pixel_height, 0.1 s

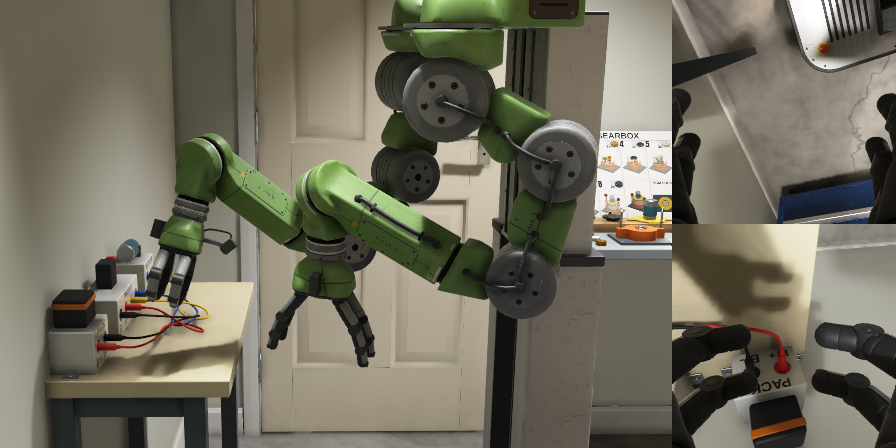R -285 440 1334, -26 93 -24, 5 -24 -97, 40, tips 19 -28 131, 18 27 131, -18 27 131, -18 -27 131. L -20 473 1234, -4 100 9, 95 7 -32, 126, tips 18 74 147, 18 -74 147, -18 -74 147, -18 74 147. Base. Camera 550, 0 22 98, 100 -1 0

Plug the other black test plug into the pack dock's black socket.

R183300123498501510501t500500500i500500500m500500500r500500500 L320345076 B500500500
